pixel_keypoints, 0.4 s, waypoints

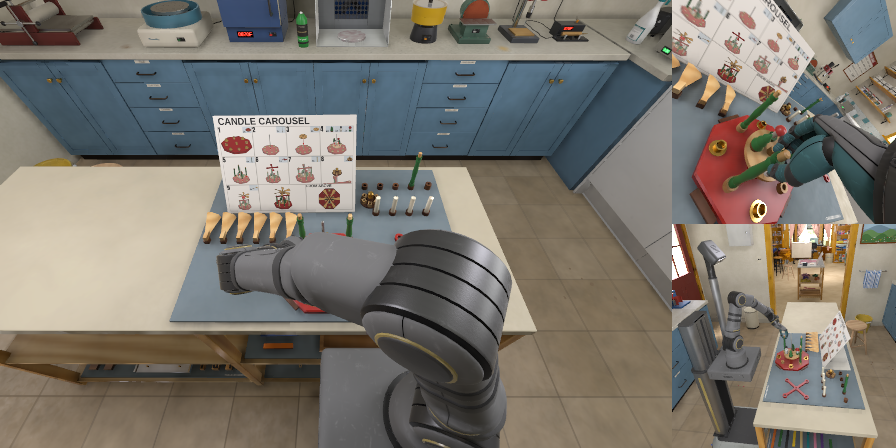R -93 86 641, 5 54 84, 50 -74 44, 14, tips 12 26 104, 20 52 105, 5 52 105. Base. Head 0 52. Camera 723, 0 -62 -78

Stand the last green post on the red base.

R447516500453567497464544503t500496500i500505500m500505500 B500500500 E500500
